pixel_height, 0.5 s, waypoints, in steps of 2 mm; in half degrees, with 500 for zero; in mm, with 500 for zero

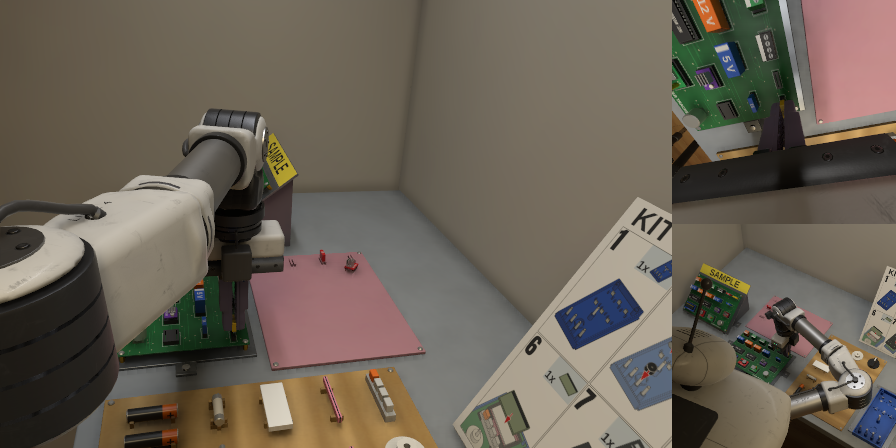R -96 399 582, 0 100 0, 97 0 26, 4. Camera 1293, 3 41 91, 100 -7 0

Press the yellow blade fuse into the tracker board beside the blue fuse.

R232331437500500500496
